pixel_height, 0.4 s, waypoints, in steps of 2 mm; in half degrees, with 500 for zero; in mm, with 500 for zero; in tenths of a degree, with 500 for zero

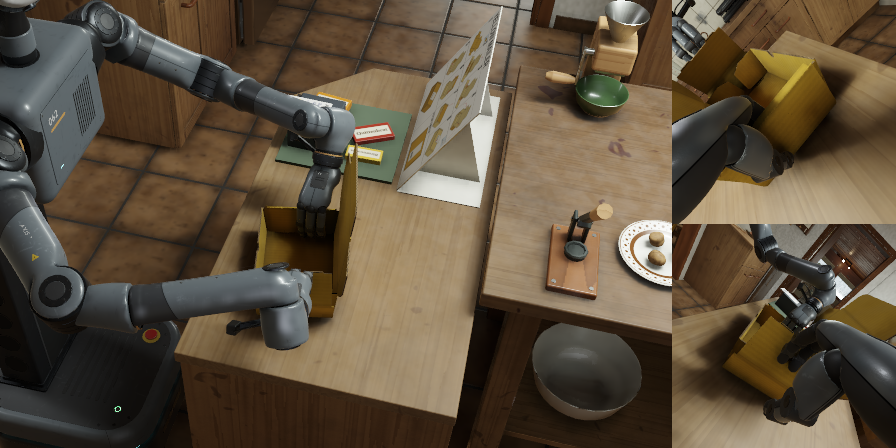R -36 1269 1019, 6 95 30, 5 -31 95, 49, tips 17 14 124, 27 80 125, 6 79 125, -16 80 121. L 3 1357 1321, 4 100 -3, 31 2 95, 8, tips 17 -45 121, 26 -73 127, 6 -66 128, -14 -65 122. Base. Camera 2179, 3 72 70, 100 -4 0

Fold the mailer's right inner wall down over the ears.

R290285453495495501501t500500500i500500500m500501500r500500500 L311223410500500500497t500498499i500501500m500501500r500500500 B500500500
